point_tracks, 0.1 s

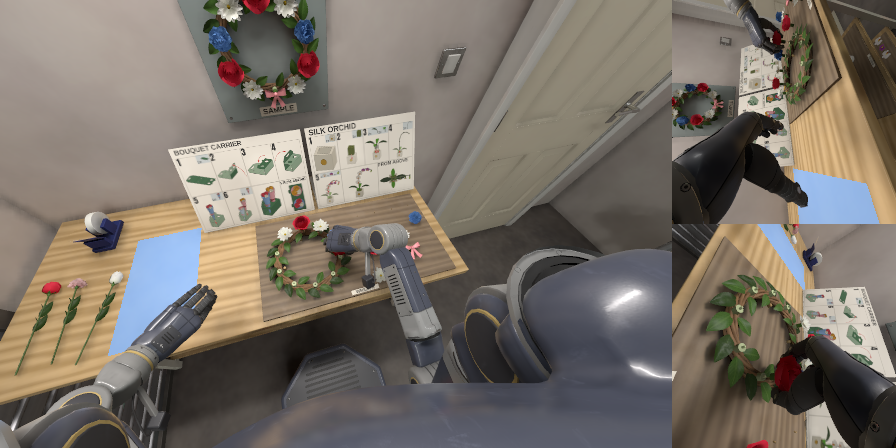R 15 78 712, 6 23 97, -99 -14 10, 26, tips 15 25 124, 24 67 125, 7 66 125, -10 41 62, -21 40 57. L -357 218 548, -40 -4 92, -75 59 -30, 96, tips 15 12 123, 21 -106 124, 4 -106 125, -13 -107 122, -28 -104 102. Base. Head -15 55. Camera 709, 0 -57 -82
0: (337.7, 242.2, 0.595)
1: (346.8, 248.8, 0.710)
2: (332.5, 246.6, 0.714)
3: (0.015, 0.025, 0.124)
4: (0.024, 0.067, 0.125)
5: (0.007, 0.066, 0.125)
6: (-0.010, 0.041, 0.062)
7: (-0.021, 0.040, 0.057)
10: (177.2, 337.2, 0.438)
11: (166.2, 329.7, 0.531)
12: (210.9, 295.9, 0.566)
13: (0.015, 0.012, 0.123)
14: (0.021, -0.106, 0.124)
15: (0.004, -0.106, 0.125)
16: (-0.013, -0.107, 0.122)
17: (-0.028, -0.104, 0.102)
base: (0.000, 0.000, 0.000)
head: (-0.263, 0.960)

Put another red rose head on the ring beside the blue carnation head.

0: (337.9, 243.8, 0.598)
1: (344.8, 249.7, 0.713)
2: (334.9, 248.2, 0.716)
3: (0.015, 0.026, 0.124)
4: (0.024, 0.066, 0.125)
5: (0.007, 0.064, 0.125)
6: (-0.010, 0.041, 0.061)
7: (-0.021, 0.039, 0.056)
10: (177.2, 337.3, 0.438)
11: (166.1, 329.7, 0.531)
12: (210.9, 296.0, 0.566)
